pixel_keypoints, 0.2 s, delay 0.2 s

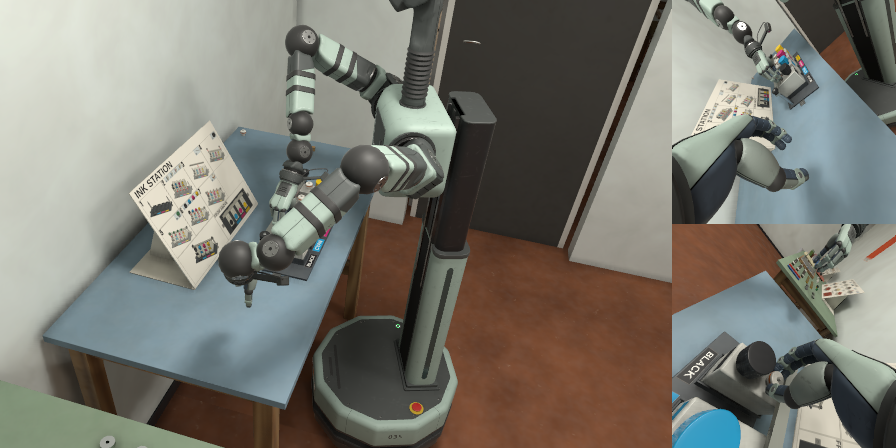R -140 0 1551, -7 80 59, -43 51 -74, 14, tips 13 26 104, 21 53 105, 5 53 106, -8 36 47. L -185 149 1215, -7 80 59, 8 60 -80, 39, tips 13 -14 105, 20 -65 105, 5 -65 105, -8 -34 56. Base. Camera 1864, 7 -80 -59

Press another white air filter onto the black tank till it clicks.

R449443500452493502444504498t500498499i500502500m500502500r500499501 L412537500412616502413590498t500500500i500500500m500500500r500500500 B500500500
